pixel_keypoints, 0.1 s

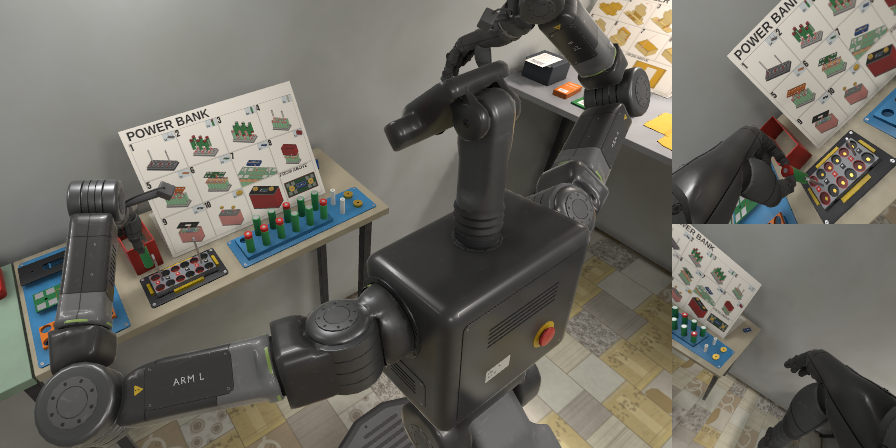R 270 -286 929, 2 74 67, -56 -55 62, 96, tips 15 -12 123, 21 106 124, 4 106 125, -13 107 122, -28 104 102. L -397 40 911, 2 74 68, 41 61 -68, 5, tips 15 -33 124, 16 -61 125, 7 -45 63, -10 -43 56, -22 -42 51. Base. Camera 761, -2 -74 -67

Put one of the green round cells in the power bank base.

R640203500650308500609278500 L291480527310549527308540522t502487496i501512496m500500500r500500500l500500500 B500500500
